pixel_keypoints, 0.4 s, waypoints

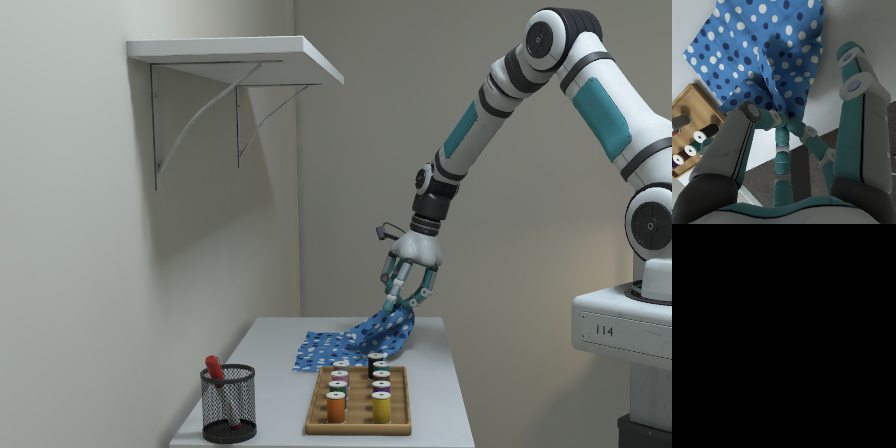R 135 159 1646, -26 96 14, 96 27 -3, 4, tips 0 -8 141, 89 -29 145, 8 7 143, -8 7 143, -100 -33 140. Camera 1410, -2 -99 -12

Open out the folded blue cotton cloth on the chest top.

R618570501593650501601654501t500501499i500500500m496499499r503499499l500500500
